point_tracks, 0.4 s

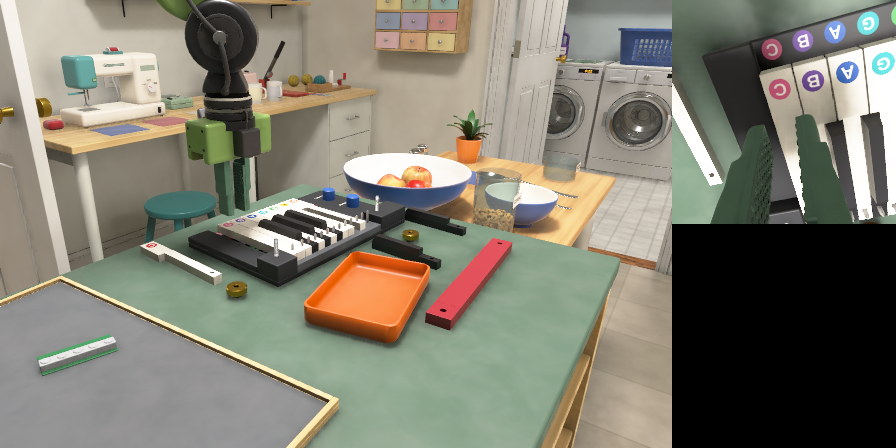R -147 -15 738, -2 93 37, 64 -28 72, 18. Camera 1158, 1 -93 -37
0: (229.0, 130.5, 0.694)
1: (223.7, 216.3, 0.725)
2: (244.1, 209.4, 0.752)

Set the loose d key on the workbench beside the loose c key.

0: (295.1, 121.0, 0.750)
1: (287.9, 200.9, 0.782)
2: (304.7, 195.0, 0.809)
